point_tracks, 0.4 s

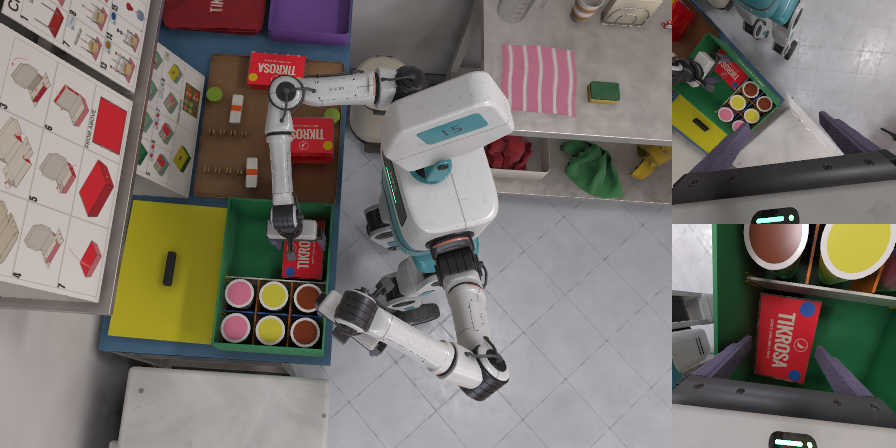R -99 60 1795, 11 30 95, -99 -2 12, 118. L 26 227 1334, -3 29 96, 79 59 -16, 128. Base. Camera 1836, 3 -29 -96
0: (293.1, 231.9, 1.681)
1: (324.2, 244.7, 1.786)
2: (276.9, 243.5, 1.803)
10: (350.2, 321.2, 1.220)
11: (375.1, 350.8, 1.323)
12: (319.9, 308.0, 1.346)
base: (0.000, 0.000, 0.000)

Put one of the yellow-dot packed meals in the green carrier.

0: (292.3, 217.4, 1.630)
1: (324.3, 230.0, 1.736)
2: (275.4, 231.3, 1.751)
